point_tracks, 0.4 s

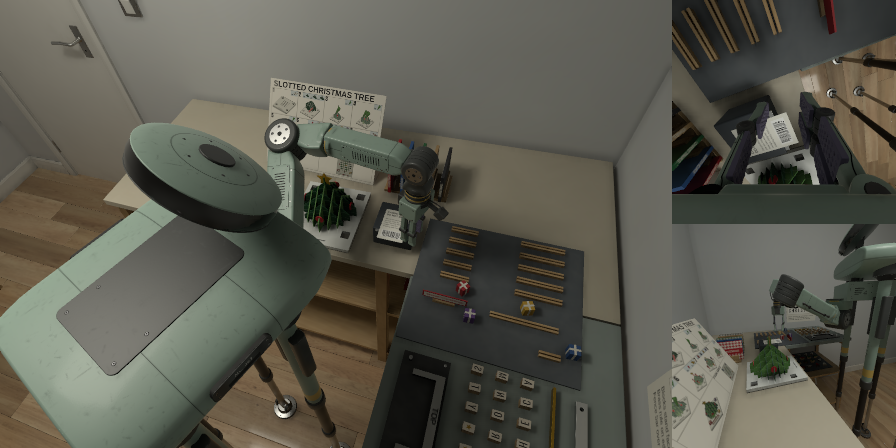R 212 22 1190, 8 63 77, -65 62 -45, 38. Base. Camera 1097, -9 -63 -77
0: (415.5, 201.7, 1.097)
1: (418.5, 224.6, 1.203)
2: (406.5, 237.9, 1.177)
base: (0.000, 0.000, 0.000)

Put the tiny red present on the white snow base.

0: (446.6, 228.0, 1.082)
1: (448.2, 249.2, 1.186)
2: (435.1, 262.4, 1.163)
